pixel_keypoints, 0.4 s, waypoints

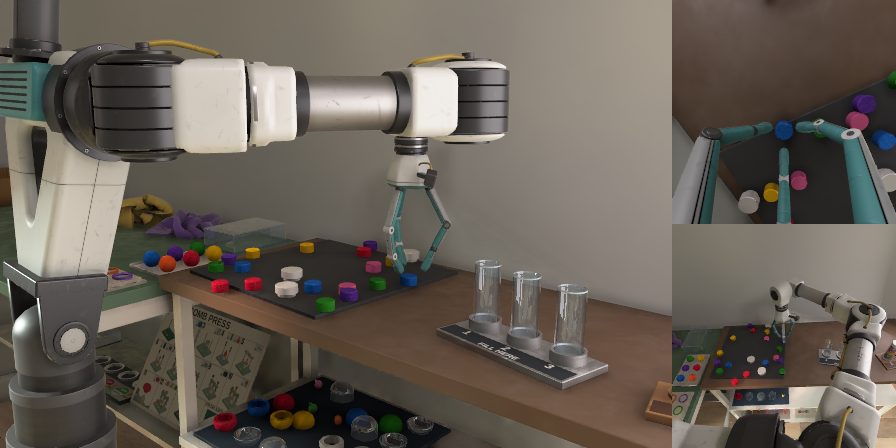R 134 73 1276, 1 98 21, -98 -4 20, 41, tips 0 -27 199, 24 14 200, -23 13 200. Base. Camera 388, 0 -98 -21

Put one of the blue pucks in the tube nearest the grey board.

R573478504586574505557572504t500505500i496498500m503498500 B500500500
